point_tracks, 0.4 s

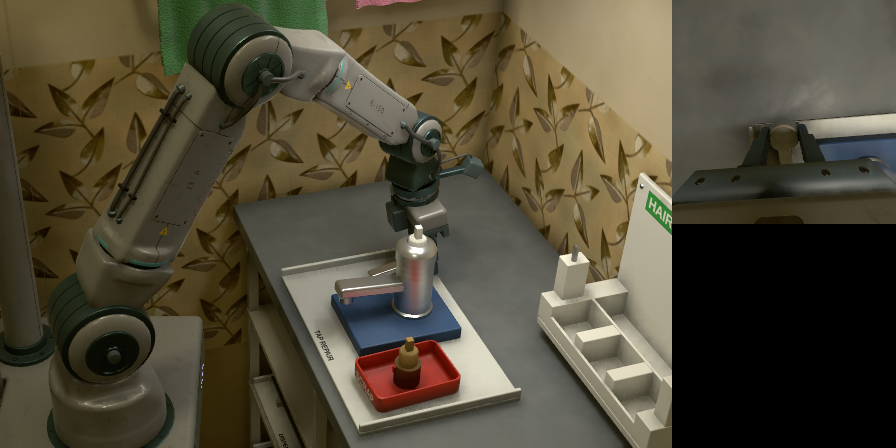R 133 52 1681, 14 79 60, 33 54 -78, 37. Camera 1853, 3 -83 -56
0: (416.1, 193.7, 1.609)
1: (416.2, 247.1, 1.703)
2: (431.1, 268.6, 1.659)

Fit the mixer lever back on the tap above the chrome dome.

0: (417.1, 182.5, 1.598)
1: (418.4, 238.6, 1.689)
2: (430.8, 256.3, 1.652)
